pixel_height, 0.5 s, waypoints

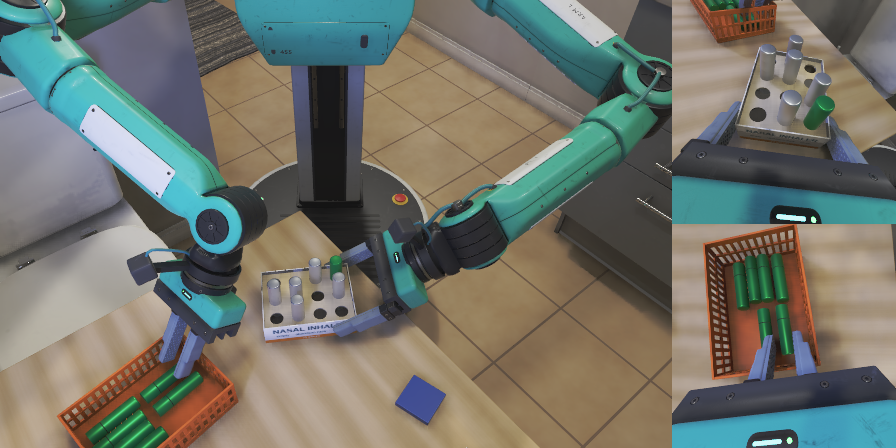R -206 655 365, -39 82 -42, -73 0 68, 22. L 2 672 475, -85 51 -11, -13 0 99, 97. Camera 696, 0 74 68, 100 0 0

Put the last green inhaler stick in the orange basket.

R214314089522497481500 L338296023500500500495
